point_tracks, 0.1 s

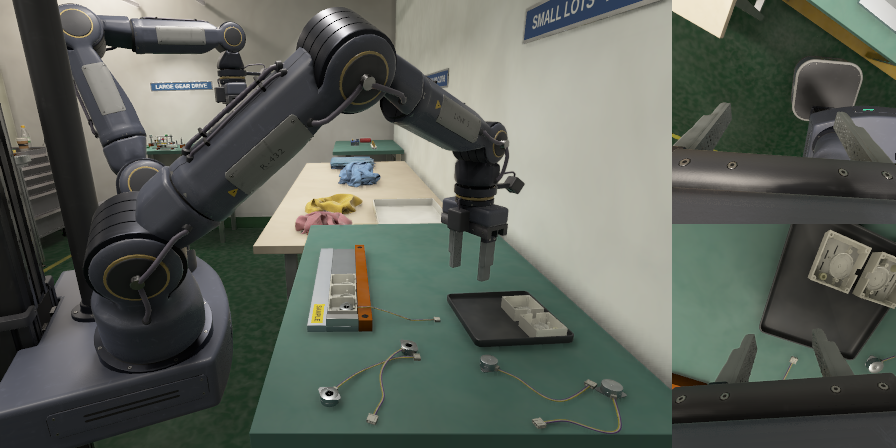R 242 78 733, 2 95 30, 46 25 -85, 59. L -253 -234 1037, 2 96 29, 39 26 -88, 110. Base. Camera 1259, -2 -96 -29
0: (473.2, 201.9, 0.697)
1: (452.6, 258.7, 0.766)
2: (484.7, 273.7, 0.699)
10: (232.0, 83.0, 1.002)
11: (241.4, 133.9, 0.980)
12: (232.3, 130.8, 1.094)
base: (0.000, 0.000, 0.000)

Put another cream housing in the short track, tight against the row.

0: (505.9, 207.4, 0.683)
1: (486.4, 264.3, 0.755)
2: (513.5, 281.7, 0.681)
base: (0.000, 0.000, 0.001)
